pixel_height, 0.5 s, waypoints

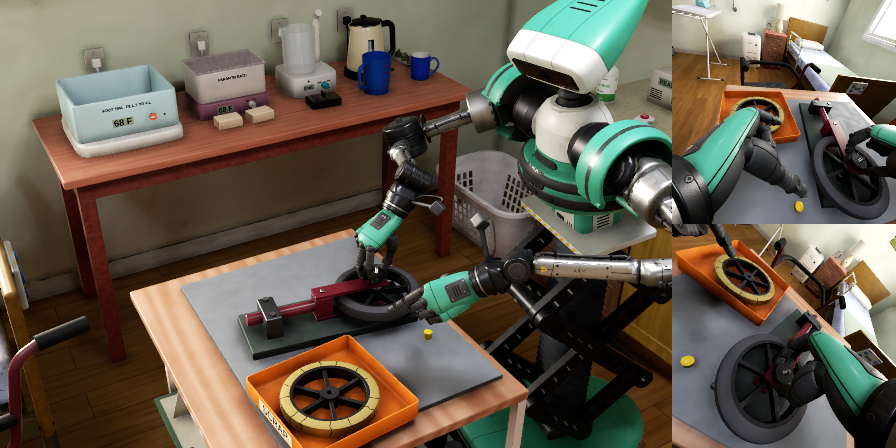R 74 939 1396, 0 100 -2, -82 -1 -57, 25, tips 6 26 123, 25 63 125, 8 68 125, -10 43 56, -22 42 51. L 139 888 1229, -42 67 61, 82 0 57, 72, tips 15 13 123, 15 -105 124, 7 -44 74, -10 -40 66, -22 -39 60. Base. Camera 1053, -1 50 86, 100 2 0

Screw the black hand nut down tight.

R377272113500502500505t500497500i500503500m500503500r500500500l501500500 L415298164t500500500i500499500m500500500r500500499l500500500 B500500500
